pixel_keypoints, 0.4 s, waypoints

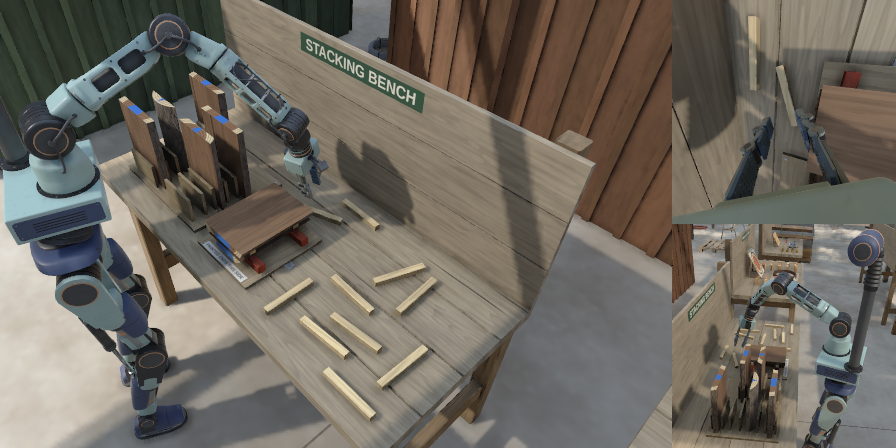R -73 -115 1584, 13 49 86, -44 81 -39, 41. Base. Camera 1144, 1 -72 -69

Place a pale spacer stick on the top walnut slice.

R481412551487449540477467531 B500500500
